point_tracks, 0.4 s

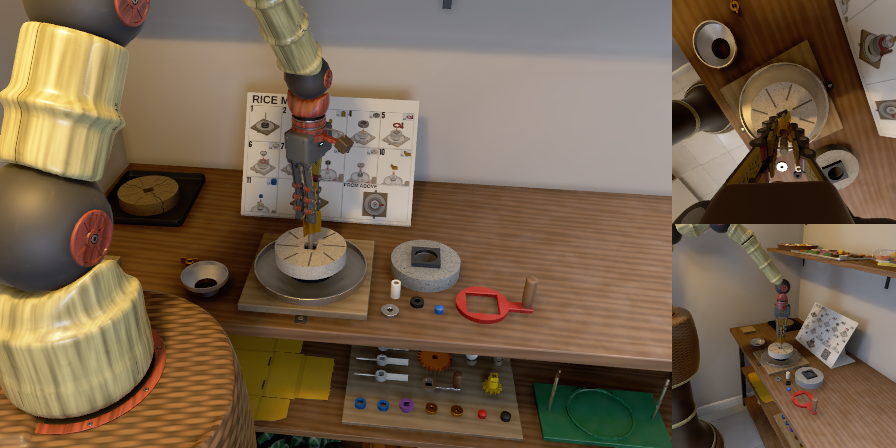R -52 -30 1282, -1 84 54, 52 -46 72, 18. Base. Camera 840, 1 -84 -54
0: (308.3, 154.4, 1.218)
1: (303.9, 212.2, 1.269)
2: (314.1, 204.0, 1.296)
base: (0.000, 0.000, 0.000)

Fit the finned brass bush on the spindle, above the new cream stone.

0: (308.1, 168.7, 1.234)
1: (306.1, 223.0, 1.292)
2: (311.5, 218.6, 1.306)
